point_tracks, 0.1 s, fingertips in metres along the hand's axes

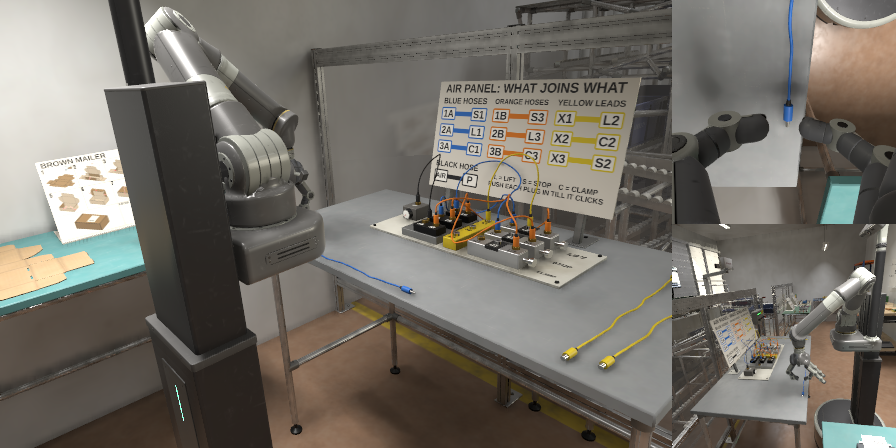R -136 -23 1458, 8 95 31, -80 24 -55, 26, tips 0 -26 157, 30 123 158, 0 24 160, -30 125 157. Base. Camera 521, -8 -94 -32
0: (285.6, 176.3, 1.421)
1: (296.3, 213.5, 1.470)
2: (283.2, 217.1, 1.445)
3 thumb: (0.000, -0.026, 0.157)
4 index: (0.030, 0.123, 0.158)
5 middle: (0.000, 0.024, 0.160)
6 ring: (-0.030, 0.125, 0.157)
base: (0.000, 0.000, 0.000)

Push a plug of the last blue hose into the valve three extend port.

0: (281.5, 181.9, 1.434)
1: (292.1, 218.4, 1.485)
2: (279.2, 222.2, 1.459)
3 thumb: (0.000, -0.026, 0.158)
4 index: (0.030, 0.125, 0.157)
